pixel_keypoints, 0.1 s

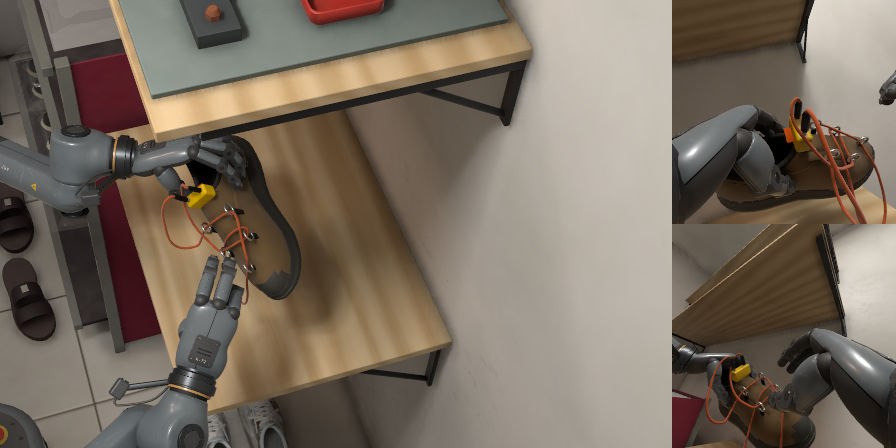R -173 78 1557, 7 -64 77, 39 -69 -61, 40, tips 17 18 123, 26 75 125, 6 75 125, -13 40 67. L -172 -49 1671, 72 57 38, -69 62 38, 54, tips 6 -8 123, 26 -76 125, 6 -82 124, -16 -89 121. Camera 1558, 5 -59 -81

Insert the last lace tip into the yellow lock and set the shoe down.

R354661503367608508384559510t500500500i500500500m500500500r500500501 L321377511362475509391441516t511448485i498523494m500512498r501508500
